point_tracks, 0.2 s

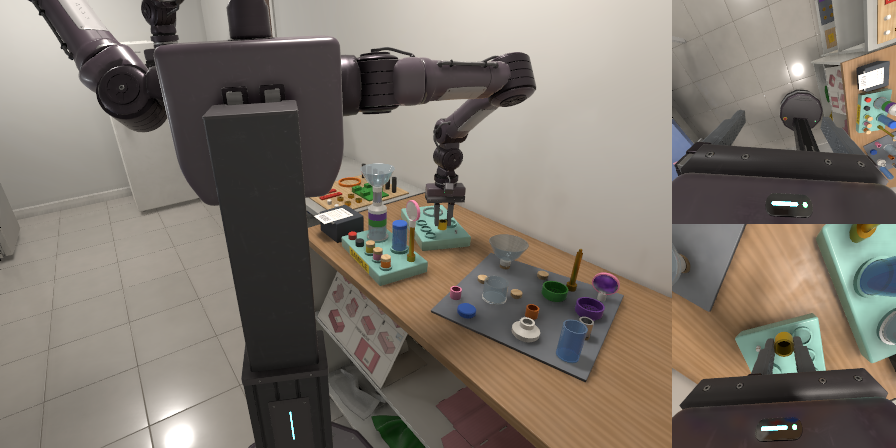R 333 -7 1257, 4 90 44, -100 2 7, 26. L -444 -360 1124, 5 90 44, 99 -9 9, 110. Base. Camera 662, -5 -90 -44
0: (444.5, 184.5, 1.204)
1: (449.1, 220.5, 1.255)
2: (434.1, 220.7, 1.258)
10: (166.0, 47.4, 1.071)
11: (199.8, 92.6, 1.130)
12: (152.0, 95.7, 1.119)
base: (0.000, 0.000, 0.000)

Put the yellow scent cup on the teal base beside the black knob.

0: (434.2, 181.2, 1.250)
1: (435.0, 216.1, 1.302)
2: (428.8, 216.2, 1.303)
10: (166.0, 47.3, 1.071)
11: (199.8, 92.6, 1.130)
12: (152.0, 95.7, 1.118)
